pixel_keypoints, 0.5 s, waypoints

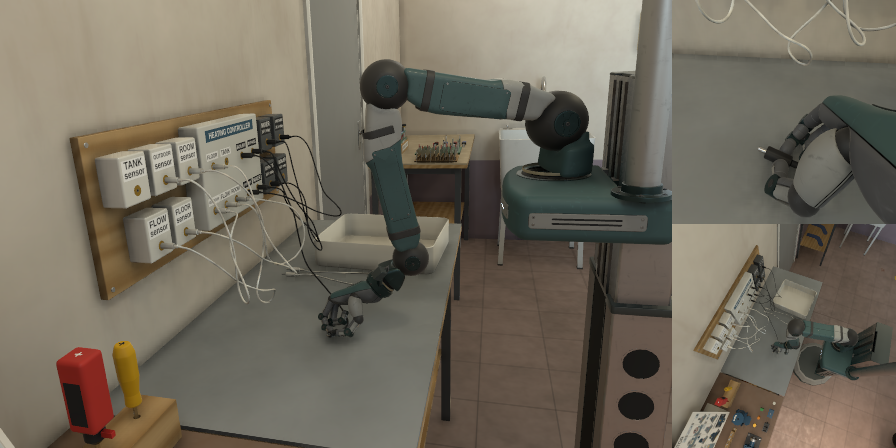R -6 241 1144, -32 92 -21, -78 -13 61, 2, tips 18 34 106, 18 57 108, 7 44 63. Base. Camera 566, -5 -96 -28

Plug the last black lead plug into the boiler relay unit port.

R525458531507532538504530537t500506497i501493496m500500500 B500500500
